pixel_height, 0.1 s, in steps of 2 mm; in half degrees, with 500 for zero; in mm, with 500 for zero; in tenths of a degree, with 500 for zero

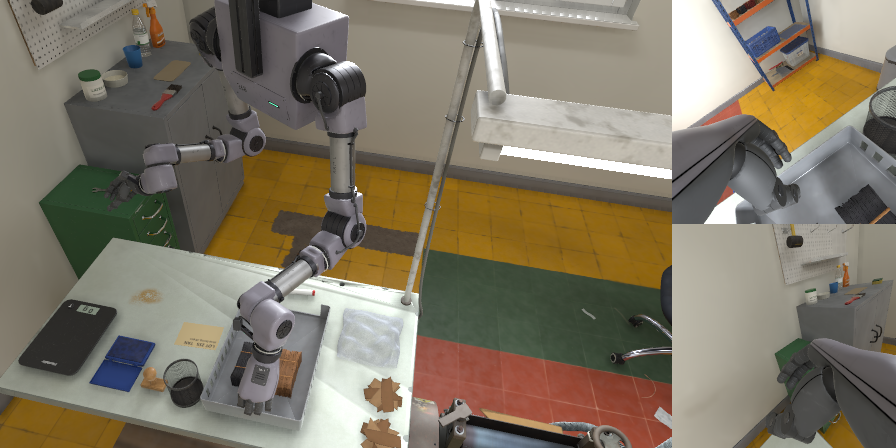R -628 905 1038, -69 66 -28, -38 0 93, 40, tips 15 19 124, 23 74 126, 5 75 125, -13 75 122, -34 76 109. L -147 1025 513, -6 98 21, 26 -19 95, 29, tips 15 -25 124, 22 -69 125, 5 -69 125, -13 -69 122, -33 -70 109. Base. Camera 1890, 3 68 73, 100 -5 0

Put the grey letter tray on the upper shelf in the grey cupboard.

R110200492500500500498t499500500i500500499m500499500r500499500l501499500 L246401429502498501499t500500500i500500500m500501500r500500500l500500500 B500500500
